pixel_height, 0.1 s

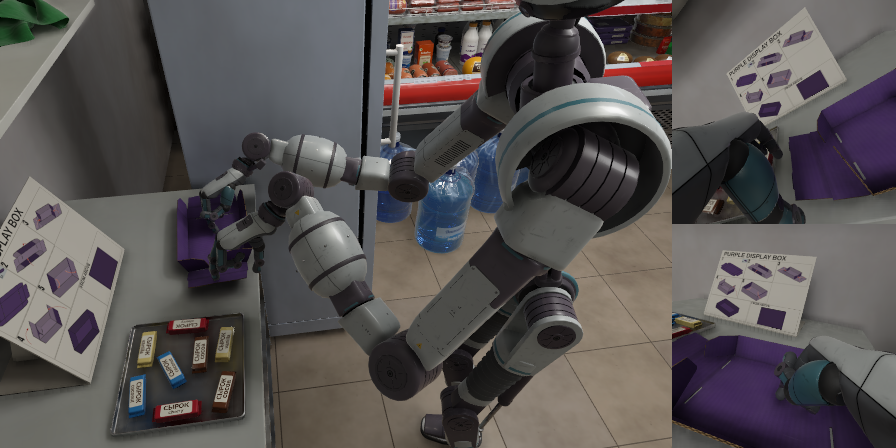R -339 931 1094, -1 89 -46, -97 -13 -22, 0, tips 50 100 104, 29 69 154, 8 43 95. L -246 870 859, -13 99 -11, 91 16 39, 53, tips 22 -8 153, 21 -108 155, 8 -54 93. Base. Camera 948, 0 65 76, 100 1 0

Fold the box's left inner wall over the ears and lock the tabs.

R220231000502500497500t498501499i500511503m500500500 L235275070515507493499t499500500i501501500m500500499 B500500500
